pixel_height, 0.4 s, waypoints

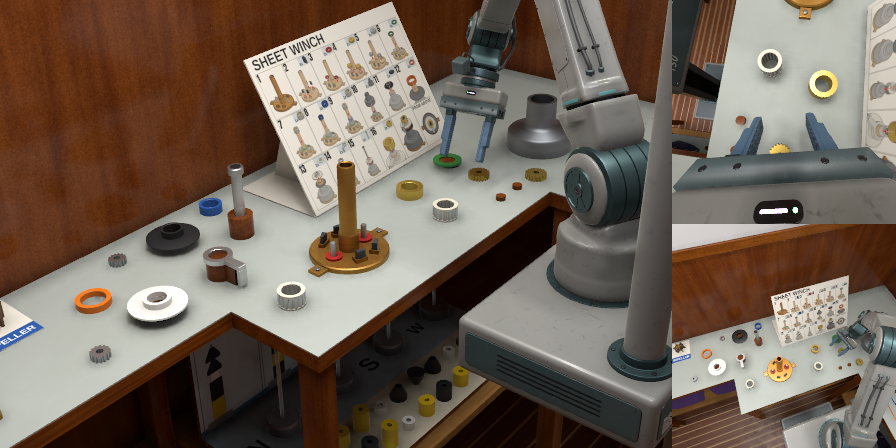R 200 735 1564, -25 87 -43, -87 -1 49, 58. Base. Camera 806, -2 49 87, 100 4 0

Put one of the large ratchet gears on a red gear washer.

R480151052499500500500 B500500500
